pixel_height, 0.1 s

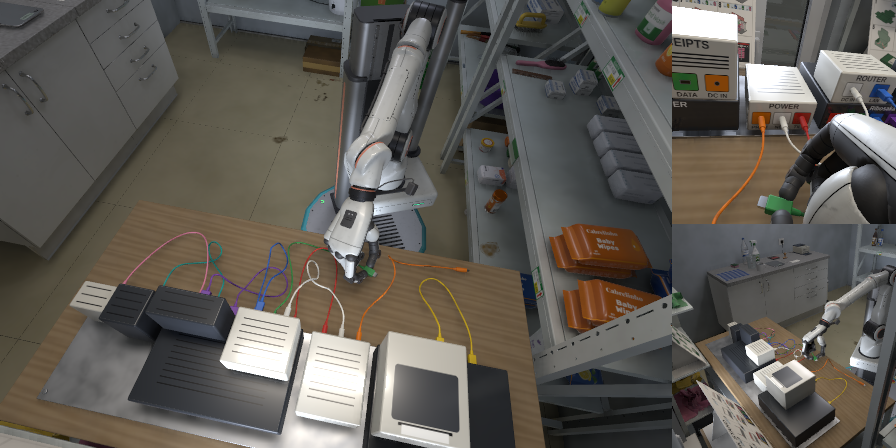R 120 758 377, 32 91 -24, -62 1 -78, 2, tips 24 49 154, 26 82 157, 9 64 89, -14 61 80, -31 59 72. Base. Camera 810, 5 82 57, 100 -5 0

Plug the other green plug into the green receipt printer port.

R370270063501513499498t503520491i504481489m500499500r500500500l500501500 B500500500
